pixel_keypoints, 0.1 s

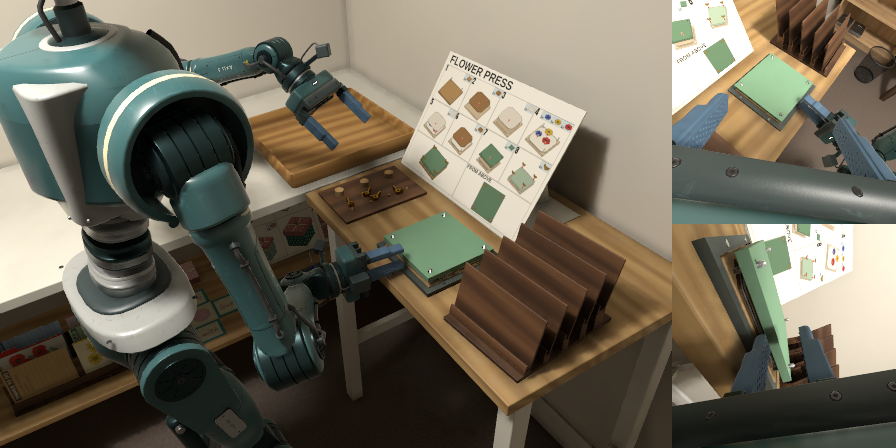R 121 67 1156, 93 -29 24, -10 -79 -60, 32. L 24 -188 1148, 71 70 -1, -55 54 -64, 110. Base. Camera 793, -9 -80 -60

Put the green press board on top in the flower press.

R494578491551563489549534488 L468294500
